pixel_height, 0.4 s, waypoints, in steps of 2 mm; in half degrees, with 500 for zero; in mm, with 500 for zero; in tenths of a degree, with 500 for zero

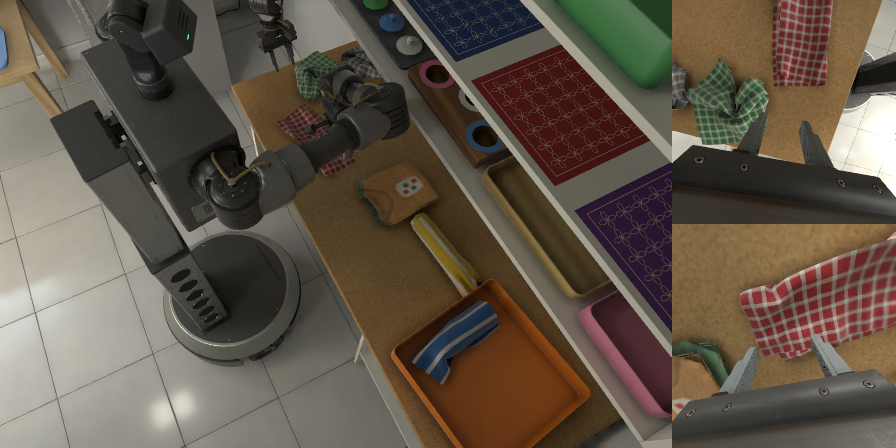R 42 1281 889, 5 100 3, -54 0 84, 72. L -133 1183 1127, 18 96 -21, -86 5 -51, 45. Base. Camera 2175, 2 90 44, 100 -2 0

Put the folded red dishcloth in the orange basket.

R319133446500493500515 L283063496 B500500500
